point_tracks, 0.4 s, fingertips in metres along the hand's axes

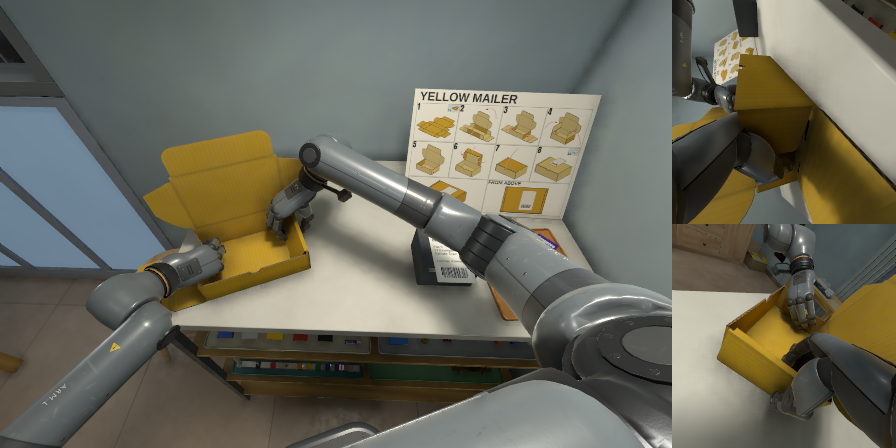R -103 17 717, -1 65 76, -94 26 -23, 31, tips 17 26 123, 26 72 124, 6 73 124, -15 72 121. L -295 75 679, -29 -18 94, -93 30 -23, 0, tips 16 -40 122, 24 -55 125, 6 -53 124, -13 -53 120. Base. Head -17 50. Camera 591, 0 -64 -77
0: (287.1, 194.3, 0.626)
1: (302.6, 227.1, 0.723)
2: (282.4, 232.6, 0.712)
3 thumb: (0.017, 0.026, 0.123)
4 index: (0.026, 0.072, 0.124)
5 middle: (0.006, 0.073, 0.124)
6 ring: (-0.015, 0.072, 0.121)
10: (199.3, 273.2, 0.566)
11: (202.4, 256.8, 0.676)
12: (211.3, 254.0, 0.681)
13 thumb: (0.016, -0.040, 0.122)
14 index: (0.024, -0.055, 0.125)
15 middle: (0.006, -0.053, 0.124)
16 ring: (-0.013, -0.053, 0.120)
base: (0.000, 0.000, 0.000)
head: (-0.295, 0.874)

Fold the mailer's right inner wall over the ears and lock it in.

0: (287.5, 195.3, 0.630)
1: (302.0, 227.9, 0.727)
2: (284.6, 232.7, 0.717)
3 thumb: (0.017, 0.030, 0.122)
4 index: (0.026, 0.068, 0.124)
5 middle: (0.006, 0.071, 0.124)
6 ring: (-0.015, 0.070, 0.121)
10: (200.6, 276.4, 0.572)
11: (203.2, 258.9, 0.682)
12: (212.0, 256.2, 0.687)
13 thumb: (0.019, -0.064, 0.111)
14 index: (0.022, -0.034, 0.115)
15 middle: (0.006, -0.045, 0.119)
16 ring: (-0.013, -0.051, 0.120)
base: (0.000, 0.000, -0.001)
head: (-0.294, 0.873)
